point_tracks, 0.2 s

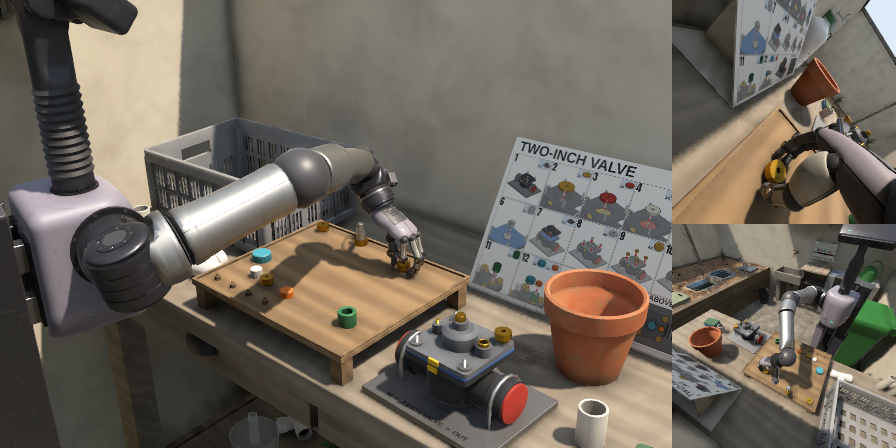R 127 73 1481, 4 90 43, 69 28 -67, 34, tips 12 16 104, 20 63 105, 5 63 105, -8 34 55. Base. Camera 768, -4 -91 -42
0: (402.6, 203.6, 1.430)
1: (392.4, 257.9, 1.499)
2: (413.9, 266.9, 1.463)
3: (0.012, 0.016, 0.104)
4: (0.020, 0.063, 0.105)
5: (0.005, 0.063, 0.105)
6: (-0.008, 0.034, 0.055)
base: (0.000, 0.000, 0.000)

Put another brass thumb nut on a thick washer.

0: (402.5, 203.8, 1.430)
1: (393.6, 258.6, 1.497)
2: (412.4, 266.5, 1.466)
3: (0.013, 0.021, 0.104)
4: (0.020, 0.059, 0.105)
5: (0.005, 0.059, 0.105)
6: (-0.009, 0.033, 0.055)
